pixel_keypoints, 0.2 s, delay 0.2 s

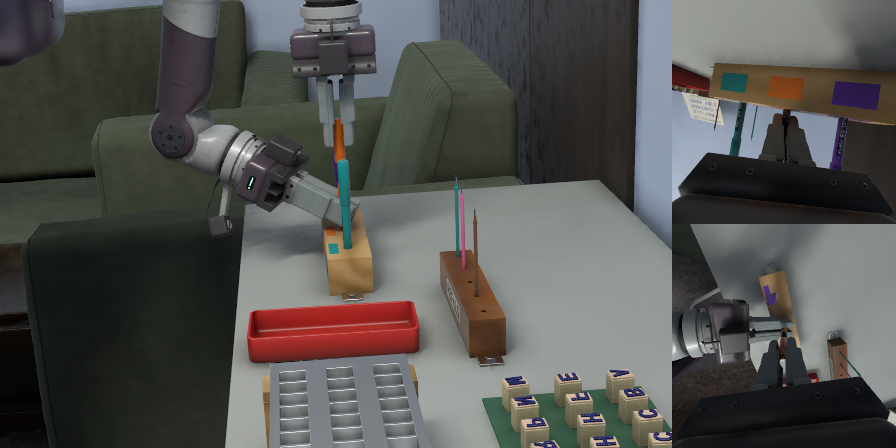R 3 -105 1310, 6 95 31, 100 -5 -3, 11. L 10 -15 1337, 89 44 -14, 29 -31 91, 9. Base. Camera 466, -6 -95 -31

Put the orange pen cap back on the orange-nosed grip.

R496219501493372501511371501 L420414500510476497505484503 B500500500
